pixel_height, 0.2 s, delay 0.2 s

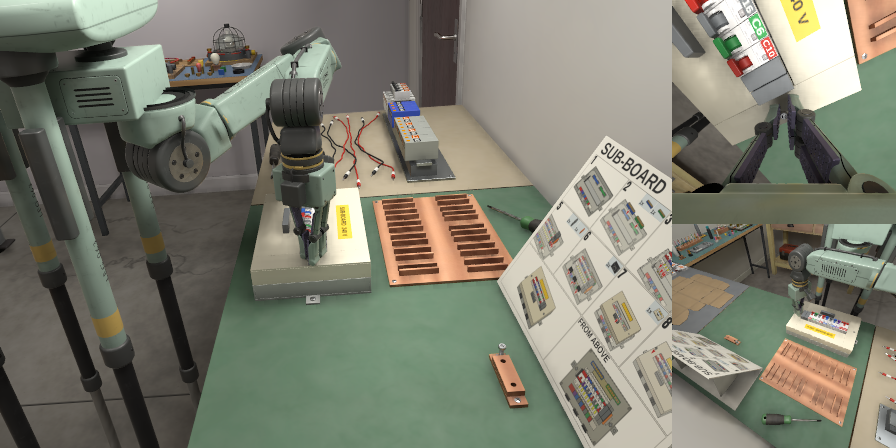R -70 445 760, 0 100 0, 90 0 -43, 9. Base. Camera 527, -3 47 88, 100 6 0

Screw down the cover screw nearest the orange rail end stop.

R312249082500599500491 B500500500
